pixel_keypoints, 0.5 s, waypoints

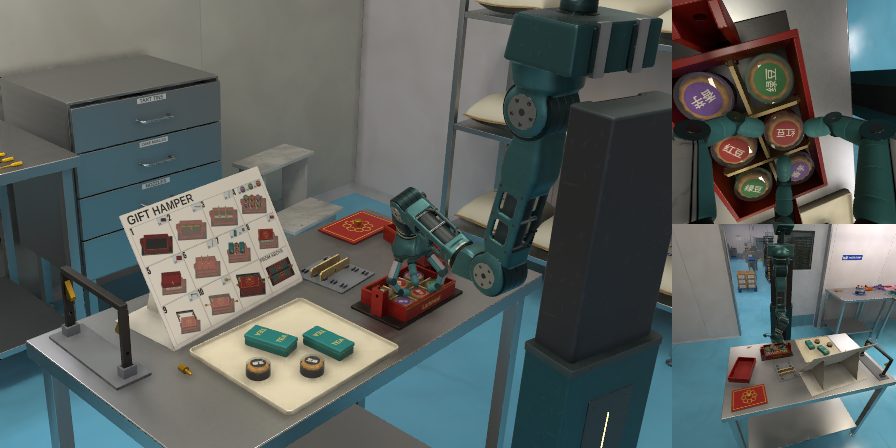R 192 157 1920, 16 94 30, 5 29 -95, 49, tips 0 -33 137, 29 17 137, -28 16 137. Base. Camera 936, 4 -92 -40

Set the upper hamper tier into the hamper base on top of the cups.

R575509500579576496582587504t500510499i491495499m509495499
